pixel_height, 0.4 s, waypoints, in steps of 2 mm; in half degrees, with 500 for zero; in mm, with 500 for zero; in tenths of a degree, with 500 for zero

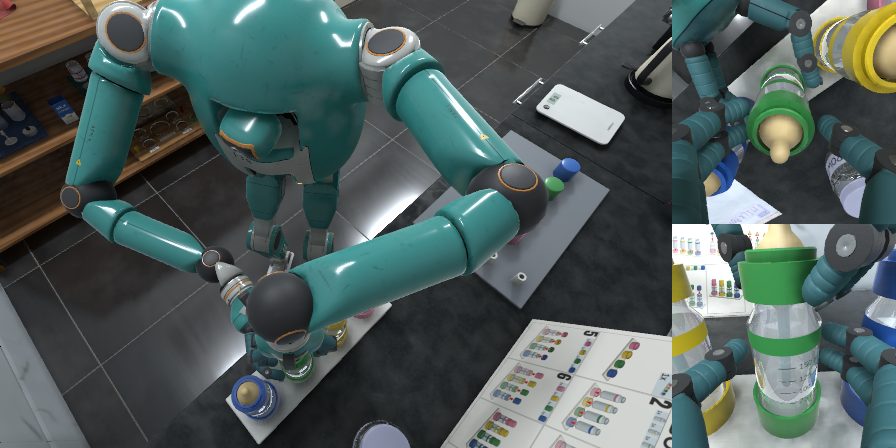R -54 656 117, 70 8 -71, -71 -1 -70, 60, tips 0 -39 146, 12 38 146, -12 38 146. L -49 597 113, -1 100 0, 100 1 7, 55, tips 0 37 145, 12 -35 146, -12 -36 146. Base. Camera 1536, 3 86 51, 100 -3 0

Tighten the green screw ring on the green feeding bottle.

R293355440500500500474t500510500i500490501m500490501 L294351470500500500476t500491499i500508500m500508500 B500500500
